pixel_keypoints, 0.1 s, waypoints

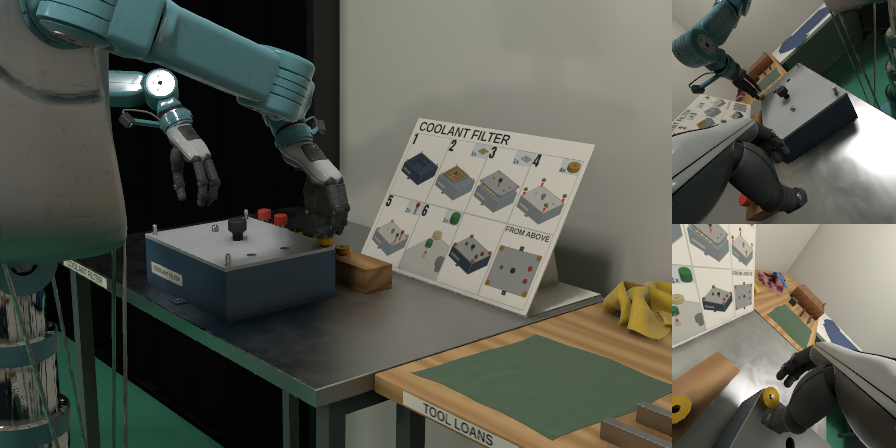R -21 0 1595, 0 97 24, 60 19 -78, 44, tips 15 17 125, 24 77 126, 6 76 126. L -276 -53 1827, 0 97 24, -74 -16 66, 50, tips 15 -14 124, 22 -79 125, 4 -79 125. Base. Camera 511, 0 -97 -24

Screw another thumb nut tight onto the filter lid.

R487388501475489497500497505t500500500i500500500m500500500 L355365500345454501369462499t500499500i500500500m500499500 B500500500
